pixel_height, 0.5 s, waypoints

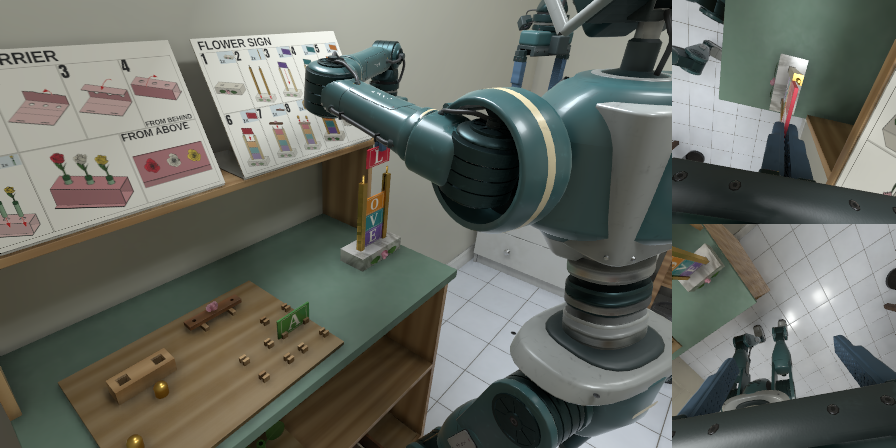R 447 174 981, 0 100 0, 89 0 45, 110. L 114 318 1019, 0 100 0, -73 0 69, 3. Base. Camera 639, 0 47 88, 100 -1 0

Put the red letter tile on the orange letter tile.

R534089465 L381149307500500500497 B500500500
